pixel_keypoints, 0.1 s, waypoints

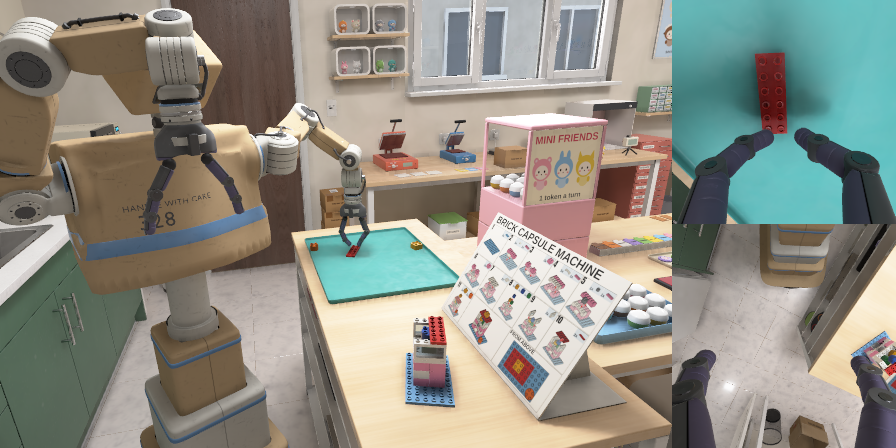R -226 -14 713, 4 94 32, 80 -23 56, 126, tips 0 -74 146, 0 74 147. L 64 65 1556, 4 95 32, 96 5 -27, 19, tips 0 18 146, 0 -17 146. Base. Camera 629, -4 -94 -33

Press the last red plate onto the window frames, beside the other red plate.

R350375499315501500402472499 L516478500523526499511525501t500501500i500500500 B469514501
